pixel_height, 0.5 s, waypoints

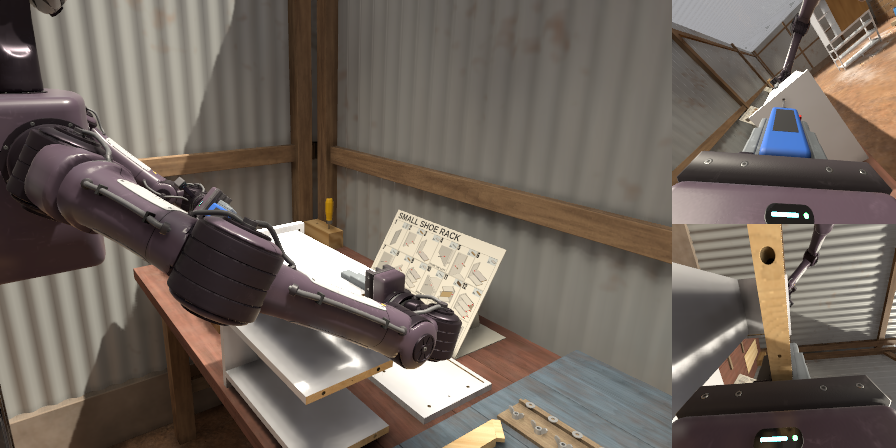R 25 374 812, -58 0 81, 0 -100 0, 16. L -270 369 1162, 58 1 -81, -59 70 -41, 42. Base. Camera 711, 0 31 95, 100 -1 0

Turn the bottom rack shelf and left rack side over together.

R343278340500500500485 L225219344500500499490 B500500500
